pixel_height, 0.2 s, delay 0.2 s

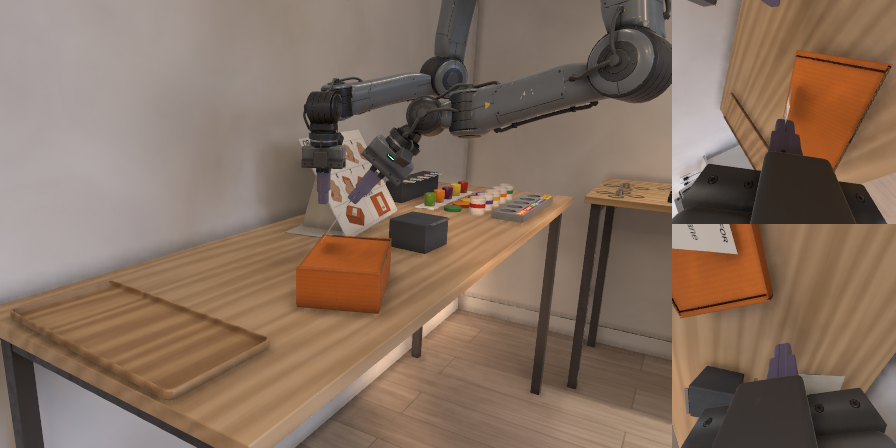R -25 253 1259, 0 100 0, -98 0 18, 0. L 43 211 1079, -63 77 11, 76 64 -14, 0. Base. Camera 402, 0 24 97, 100 -2 0

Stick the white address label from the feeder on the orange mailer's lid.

R325203141 L362214152500500500499 B500500500
